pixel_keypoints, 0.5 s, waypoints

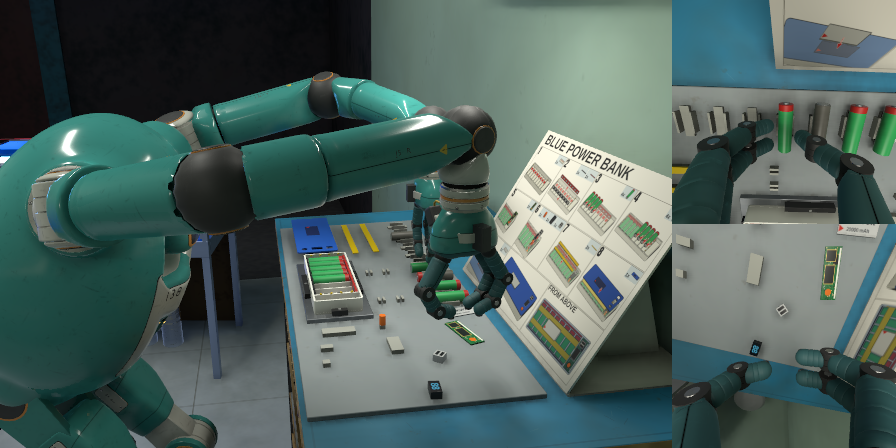R 164 118 826, 4 95 30, 90 -17 40, 22, tips 0 -21 130, 12 19 131, -12 19 131. L 171 53 1177, 2 95 32, 11 32 -94, 22, tips 0 20 146, 12 -19 147, -12 -19 147. Base. Camera 481, -2 -95 -32

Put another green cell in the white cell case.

R626503500610640499638628501t500500500i500501500m500501500 L592464504594563502588549506t500502500i500498500m500498500 B500500500
